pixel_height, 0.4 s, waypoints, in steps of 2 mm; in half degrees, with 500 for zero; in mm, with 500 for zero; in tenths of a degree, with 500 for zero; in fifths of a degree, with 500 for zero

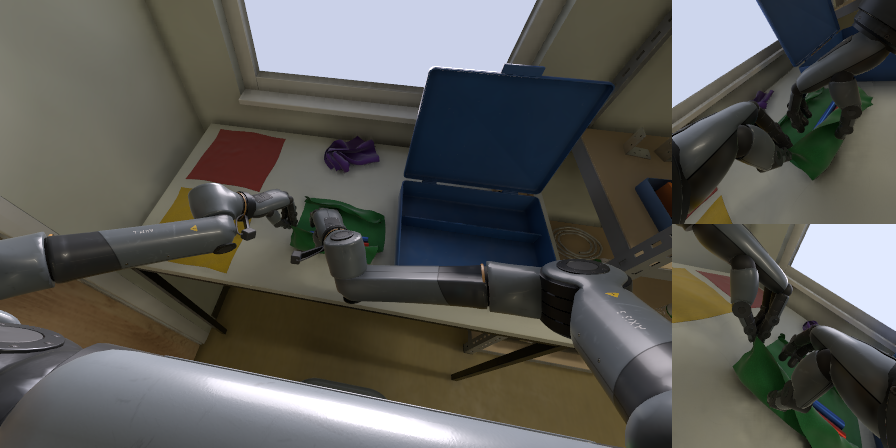R -48 631 389, -21 96 19, -8 -21 97, 49, tips 17 14 124, 27 80 125, 6 80 124, -16 80 121. L -117 612 413, 26 97 0, -63 17 -76, 0, tips 15 -43 123, 24 -50 125, 6 -49 126, -13 -47 121. Base. Head 10 56. Camera 1476, 0 83 56, 100 0 0

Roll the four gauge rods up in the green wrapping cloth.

R317235422500500500486t500507500i500491500m500491500r500491500 Lt505477488i499515493m500509495r500499500 B500500500
